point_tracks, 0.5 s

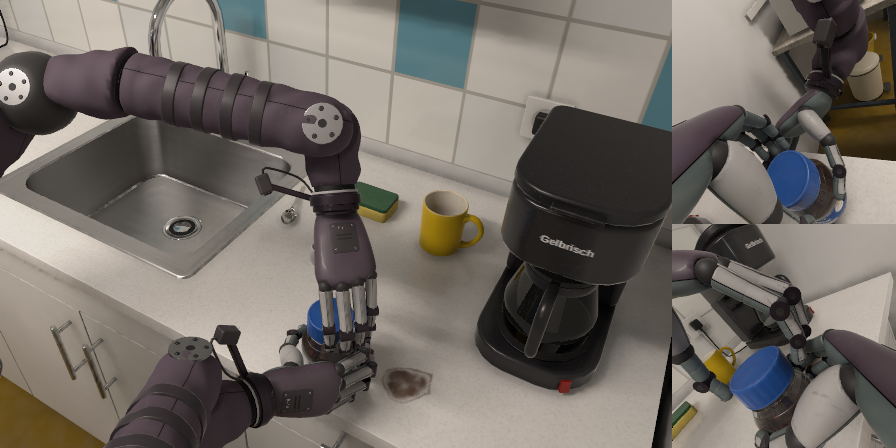R -10 162 843, 22 -30 93, 97 16 -18, 67, tips 16 3 140, 21 85 141, 4 85 141, -12 85 136, -28 81 121. L -10 127 806, -2 78 62, -15 -62 77, 80, tips 15 5 140, 21 -89 141, 4 -89 141, -12 -91 136, -27 -93 121. Camera 709, 2 -78 -62
0: (305.3, 382.9, 0.732)
1: (298.8, 330.6, 0.851)
2: (357.5, 342.4, 0.835)
3: (0.016, 0.003, 0.140)
4: (0.021, 0.085, 0.141)
5: (0.004, 0.085, 0.141)
6: (-0.012, 0.085, 0.136)
7: (-0.028, 0.081, 0.121)
10: (329.1, 249.3, 0.732)
11: (323.0, 290.0, 0.845)
12: (333.5, 343.8, 0.768)
13: (0.015, 0.005, 0.140)
14: (0.021, -0.089, 0.141)
15: (0.004, -0.089, 0.141)
16: (-0.012, -0.091, 0.136)
17: (-0.027, -0.093, 0.121)

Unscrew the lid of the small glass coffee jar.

0: (305.0, 382.9, 0.731)
1: (303.3, 331.4, 0.849)
2: (352.1, 341.4, 0.836)
3: (0.018, 0.041, 0.134)
4: (0.019, 0.061, 0.136)
5: (0.005, 0.071, 0.138)
6: (-0.012, 0.078, 0.136)
7: (-0.028, 0.080, 0.121)
10: (329.0, 249.6, 0.732)
11: (323.5, 293.1, 0.841)
12: (332.8, 340.7, 0.772)
13: (0.015, -0.001, 0.139)
14: (0.021, -0.082, 0.141)
15: (0.004, -0.082, 0.141)
16: (-0.012, -0.083, 0.136)
17: (-0.027, -0.086, 0.121)
